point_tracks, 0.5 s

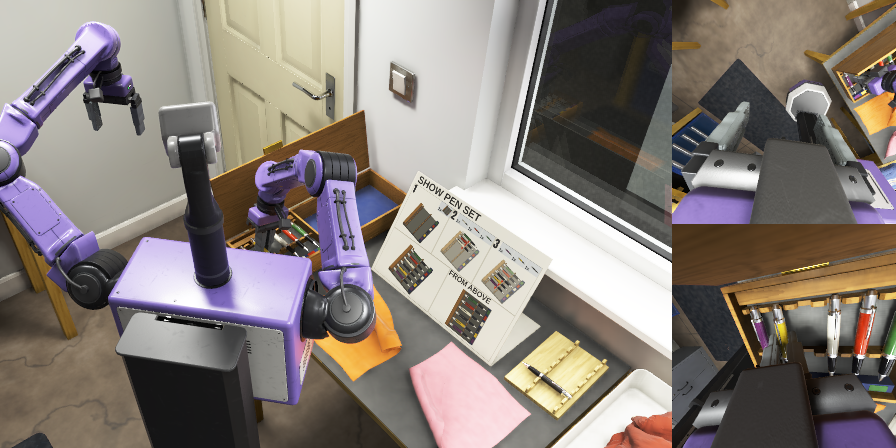R -192 62 1803, -19 83 53, 75 -23 63, 13. L -502 -227 1587, 0 75 66, 98 12 -14, 94. Base. Camera 1309, 0 -75 -66
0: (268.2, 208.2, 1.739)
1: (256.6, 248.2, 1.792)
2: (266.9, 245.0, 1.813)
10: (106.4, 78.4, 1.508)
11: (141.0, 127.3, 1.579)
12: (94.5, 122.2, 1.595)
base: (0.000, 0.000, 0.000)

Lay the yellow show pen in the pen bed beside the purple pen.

0: (268.0, 210.9, 1.744)
1: (254.1, 251.4, 1.792)
2: (268.9, 246.8, 1.823)
10: (106.5, 78.3, 1.508)
11: (141.0, 127.2, 1.579)
12: (94.6, 122.1, 1.594)
base: (0.000, 0.000, 0.001)
